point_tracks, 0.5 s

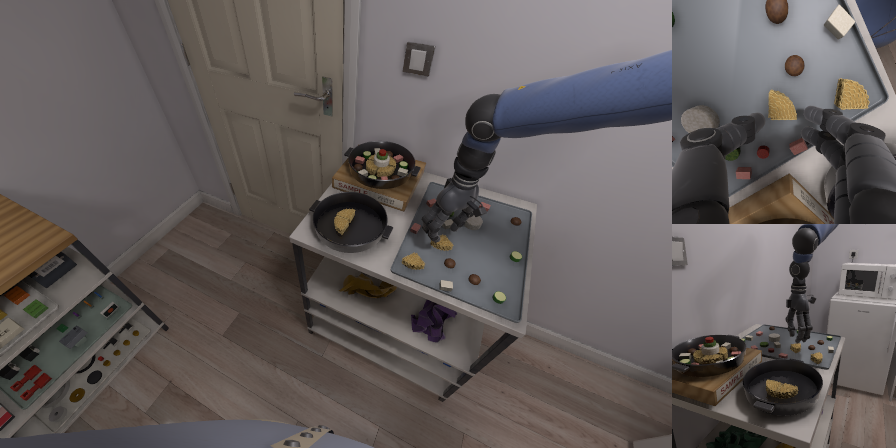R 317 16 874, 0 67 74, -93 28 -25, 50, tips 0 -37 177, 15 35 178, -15 35 178. Camera 741, 0 -67 -75
0: (456.0, 198.4, 0.784)
1: (453.6, 225.0, 0.882)
2: (433.6, 231.8, 0.865)
3: (0.000, -0.037, 0.177)
4: (0.015, 0.035, 0.178)
5: (-0.015, 0.035, 0.178)

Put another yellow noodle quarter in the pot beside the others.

0: (456.3, 200.4, 0.788)
1: (454.3, 226.4, 0.886)
2: (434.1, 233.7, 0.868)
3: (0.000, -0.039, 0.177)
4: (0.015, 0.037, 0.178)
5: (-0.015, 0.037, 0.178)
